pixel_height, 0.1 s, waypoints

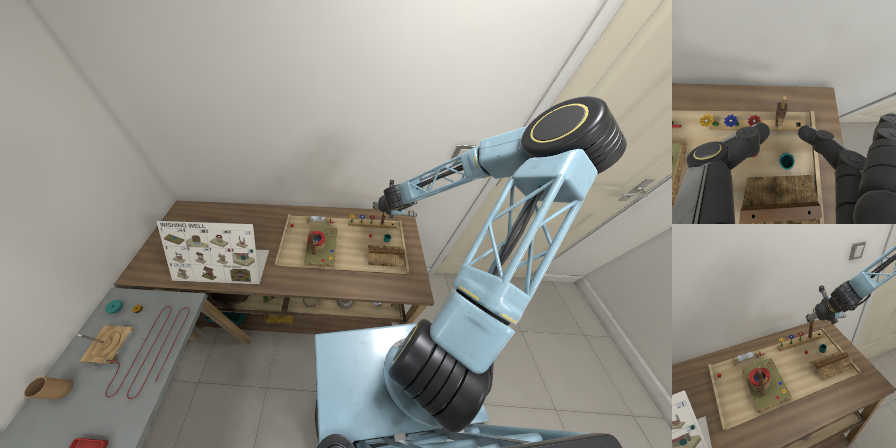R 257 790 771, 12 80 59, 99 -6 -12, 38, tips 0 -32 175, 30 122 159, 0 30 178, -30 124 157. Camera 996, 0 76 64, 100 0 0

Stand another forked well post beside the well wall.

R387204185500498500488t500507500i500502498m500493500r500500500
